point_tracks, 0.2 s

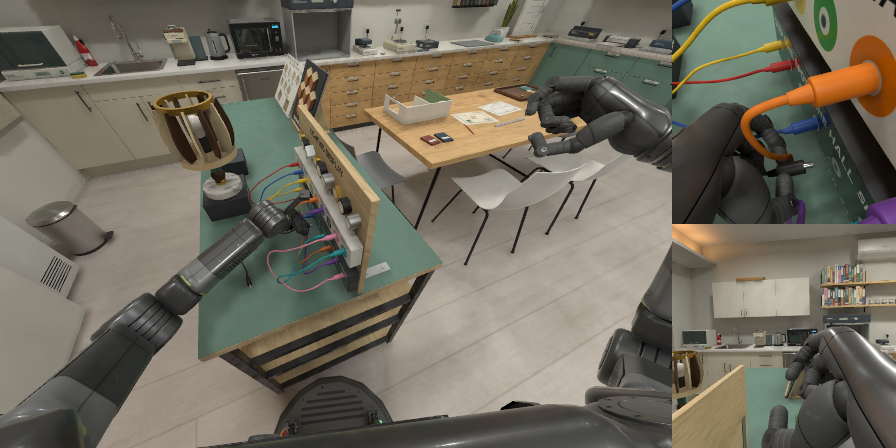R 291 -150 347, -82 10 56, -7 -99 8, 15, tips 17 26 107, 17 68 108, 6 44 74, -10 40 66, -22 39 60. L -102 15 742, 46 51 73, 42 60 -68, 1, tips 16 -34 107, 21 -55 108, 6 -46 62, -11 -43 55, -22 -43 50. Base. Head -6 47. Camera 604, 0 -68 -73
0: (646.8, 92.9, 0.280)
1: (524.2, 137.2, 0.346)
2: (521.0, 115.4, 0.348)
3: (0.017, 0.026, 0.107)
4: (0.017, 0.068, 0.108)
5: (0.006, 0.044, 0.074)
6: (-0.010, 0.040, 0.066)
7: (-0.022, 0.039, 0.060)
10: (281.1, 207.4, 0.654)
11: (305.2, 229.6, 0.735)
12: (303.1, 225.7, 0.749)
13: (0.016, -0.034, 0.107)
14: (0.021, -0.055, 0.108)
15: (0.006, -0.046, 0.062)
16: (-0.011, -0.043, 0.055)
17: (-0.022, -0.043, 0.050)
base: (0.000, 0.000, 0.000)
head: (-0.098, 0.820)

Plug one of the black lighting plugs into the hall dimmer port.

0: (646.7, 93.1, 0.280)
1: (524.3, 137.3, 0.346)
2: (521.2, 115.4, 0.349)
4: (0.017, 0.069, 0.107)
5: (0.006, 0.044, 0.073)
7: (-0.021, 0.039, 0.060)
10: (281.1, 207.3, 0.655)
11: (305.2, 229.5, 0.735)
12: (303.2, 225.7, 0.749)
13: (0.019, -0.048, 0.100)
14: (0.021, -0.042, 0.100)
15: (0.006, -0.046, 0.063)
17: (-0.022, -0.042, 0.051)
